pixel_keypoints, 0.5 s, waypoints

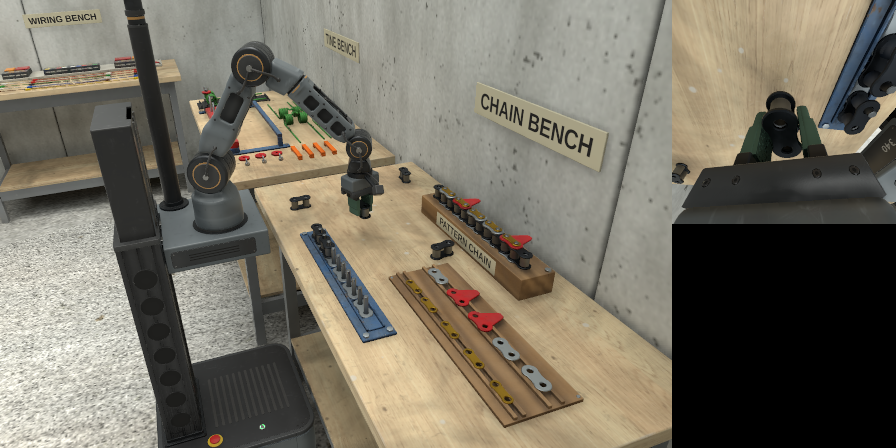R 70 -46 1499, 4 88 48, -80 32 -51, 32. Base. Camera 770, -4 -88 -47

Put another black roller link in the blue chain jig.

R497460394506521393490526403 B500500500
